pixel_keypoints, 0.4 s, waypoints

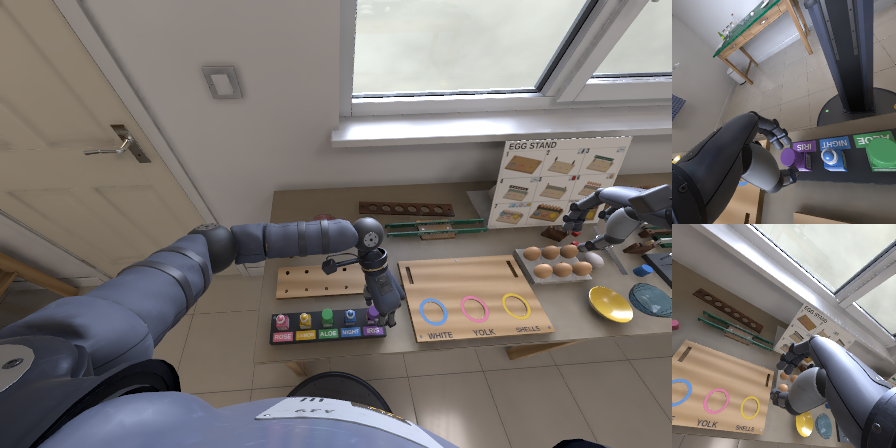R 436 20 440, 0 61 79, 16 -78 60, 29, tips 15 25 124, 23 69 125, 6 69 125, -10 40 66, -22 39 59. L 99 220 623, -2 61 79, -48 -70 53, 34, tips 16 -22 124, 24 -70 125, 6 -71 126, -10 -40 63, -21 -39 57. Base. Head 9 53. Camera 1504, 0 -61 -79

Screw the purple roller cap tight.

R808443500746531504736501496t500500500i500500500m500500500r500500500l500500500 L545599502529625482547630520t499499500i500500500m500500500r500500503l500499502 B500500500
